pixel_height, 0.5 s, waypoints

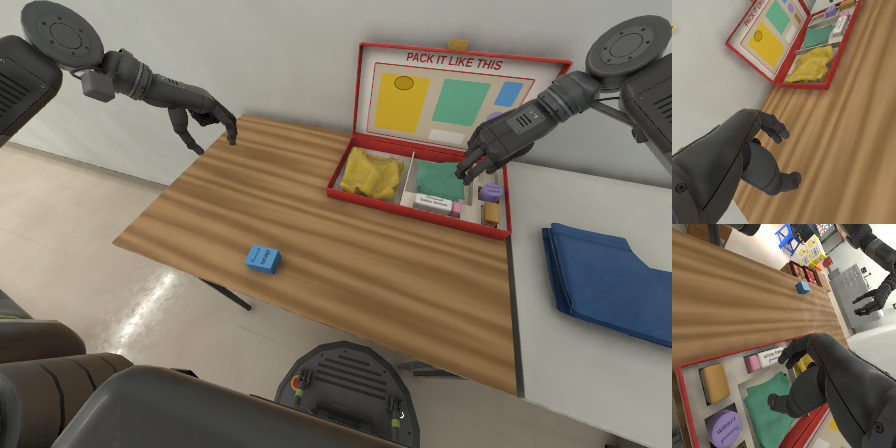R 286 339 349, -3 98 19, -95 3 -32, 46, tips 15 16 125, 24 77 125, 6 78 125, -10 40 66, -22 39 60. L -273 294 415, 0 100 0, -85 0 -52, 53, tips 15 -13 125, 23 -81 126, 6 -81 125, -10 -40 66, -21 -39 60. Base. Camera 458, -3 83 56, 100 4 0

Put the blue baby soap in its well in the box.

R408186128504467507507t500496500i500505500m500504500r500500500l500500500 L214142164500500500501t500500500i500500500m500500500r500501500l500501500
